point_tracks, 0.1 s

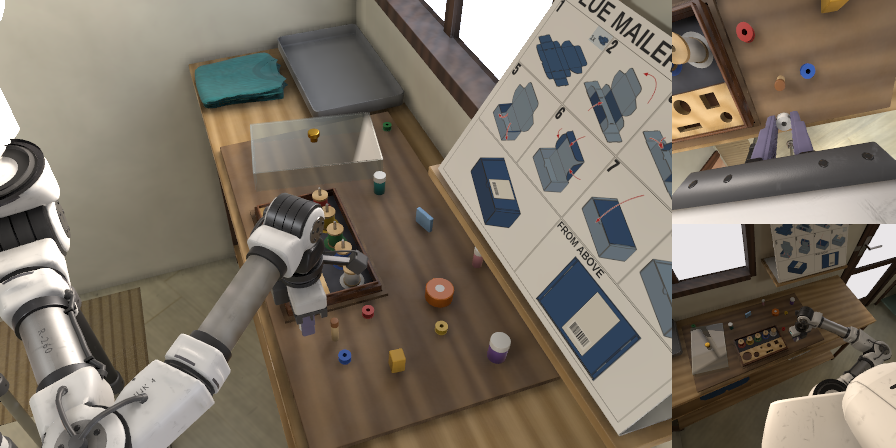R -48 154 977, 3 70 71, 30 67 -68, 19. Base. Camera 877, -3 -70 -71
0: (299.2, 271.2, 0.892)
1: (301.3, 310.7, 0.991)
2: (307.9, 329.9, 0.964)
base: (0.000, 0.000, 0.000)

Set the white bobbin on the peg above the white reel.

0: (315.7, 240.2, 0.904)
1: (316.2, 282.7, 1.002)
2: (322.4, 299.1, 0.978)
